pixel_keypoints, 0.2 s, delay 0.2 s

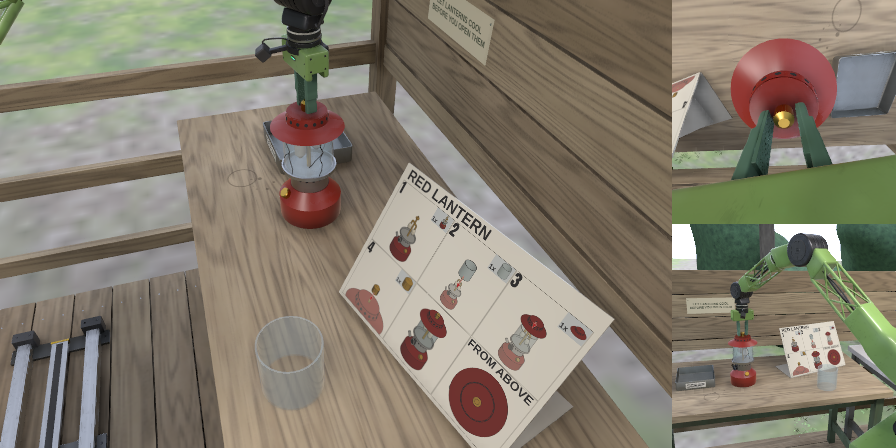R -60 -238 1063, 0 75 67, -48 -58 65, 30. Camera 800, 0 -75 -66

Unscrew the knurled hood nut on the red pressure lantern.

R468243500468335498472318502
